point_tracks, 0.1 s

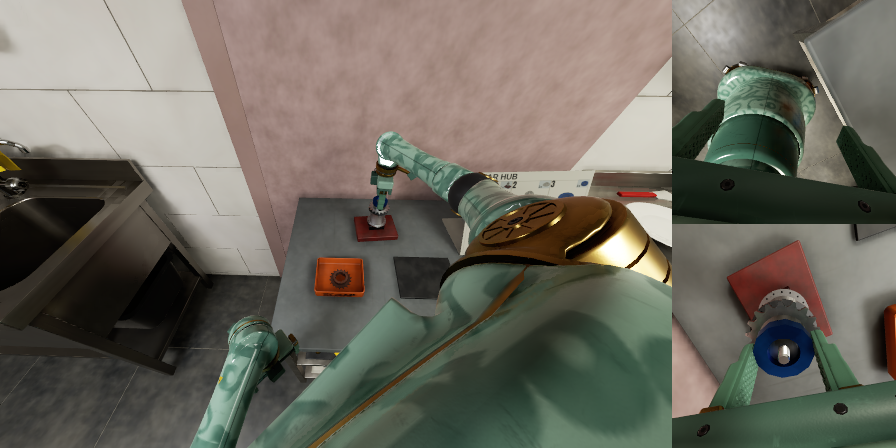R 160 -85 809, -1 68 73, -13 73 -68, 51. L -150 357 559, 0 68 73, 73 -50 47, 110. Base. Camera 696, 0 -68 -73
0: (384.8, 171.3, 0.721)
1: (379.1, 193.3, 0.833)
2: (379.3, 206.2, 0.785)
10: (263.4, 354.0, 0.471)
11: (295.8, 346.5, 0.589)
12: (251.2, 388.4, 0.528)
base: (0.000, 0.000, 0.000)

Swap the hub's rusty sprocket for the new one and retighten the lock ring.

0: (384.8, 171.4, 0.720)
1: (383.1, 195.1, 0.826)
2: (375.2, 204.3, 0.791)
10: (263.4, 354.3, 0.471)
11: (295.8, 346.6, 0.589)
12: (251.1, 388.6, 0.528)
